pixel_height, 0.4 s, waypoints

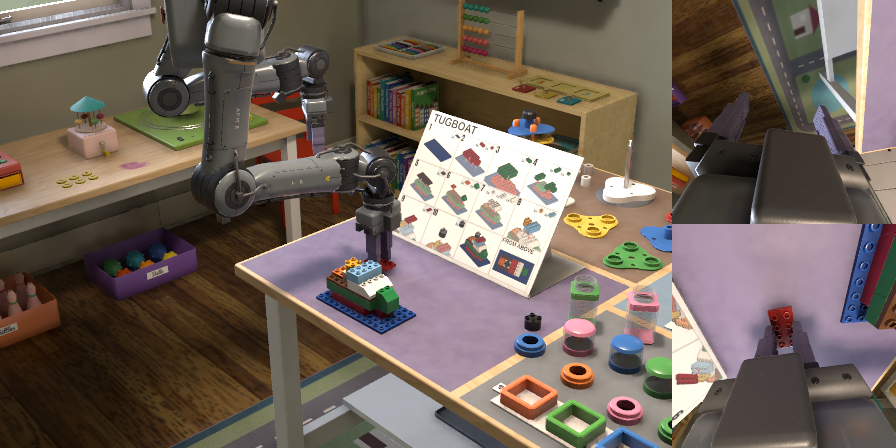R 61 922 1736, 0 100 0, -67 0 -74, 25. L -80 813 2152, 0 100 0, 17 0 -99, 94. Base. Camera 952, -2 44 90, 100 3 0

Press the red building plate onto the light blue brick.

R375238090500551501475 L315142139 B500500500
